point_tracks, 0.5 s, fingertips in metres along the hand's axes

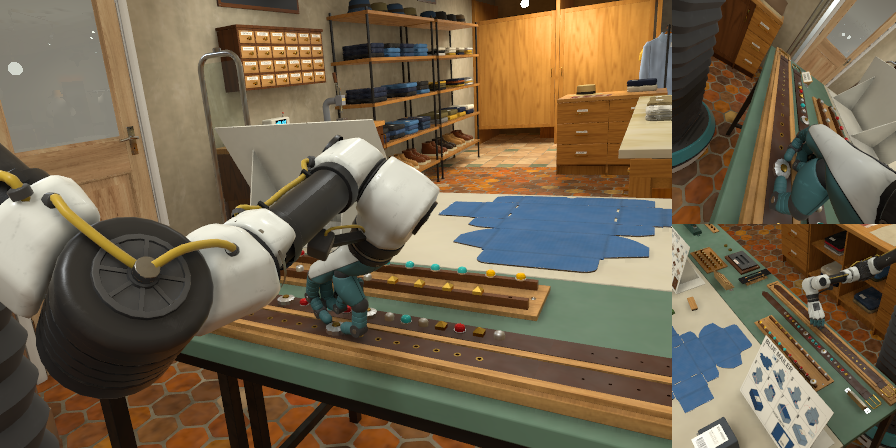R 2 143 690, 7 95 31, -66 -19 73, 13, tips 17 27 107, 17 65 108, 7 43 74, -10 40 66, -21 39 59. Base. Camera 343, -10 -96 -27
0: (330.7, 245.5, 0.653)
1: (344.9, 332.9, 0.678)
2: (328.9, 324.6, 0.702)
3 thumb: (0.017, 0.027, 0.107)
4 index: (0.017, 0.065, 0.108)
5 middle: (0.007, 0.043, 0.074)
6 ring: (-0.010, 0.040, 0.066)
7 little: (-0.021, 0.039, 0.059)
base: (0.000, 0.000, 0.000)

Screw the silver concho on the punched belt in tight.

0: (327.7, 247.3, 0.649)
1: (337.1, 334.2, 0.677)
2: (337.9, 326.4, 0.696)
3 thumb: (0.017, 0.029, 0.105)
4 index: (0.018, 0.061, 0.106)
5 middle: (0.007, 0.043, 0.070)
6 ring: (-0.010, 0.040, 0.063)
7 little: (-0.020, 0.039, 0.056)
